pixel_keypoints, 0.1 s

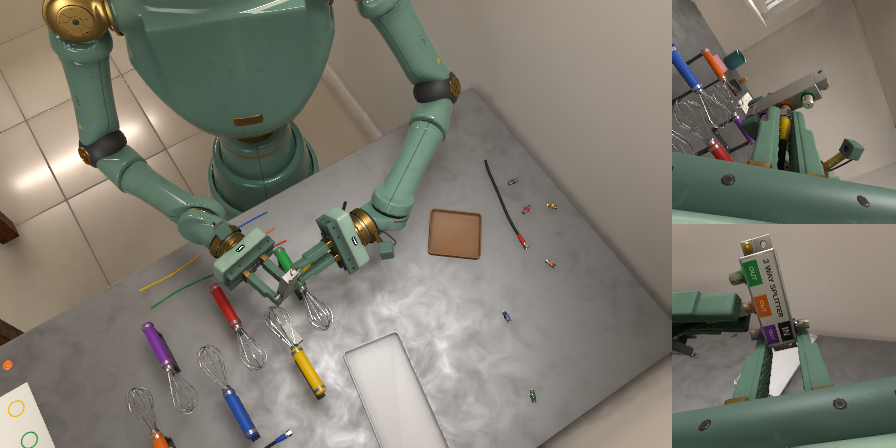R -96 122 1162, 75 61 -26, -65 60 -46, 25. L -62 83 1145, -78 55 -29, -38 -79 -47, 11. Base. Camera 1337, 0 -40 -92

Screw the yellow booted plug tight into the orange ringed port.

R400538500451595495442605505 L513504498459561507469577495
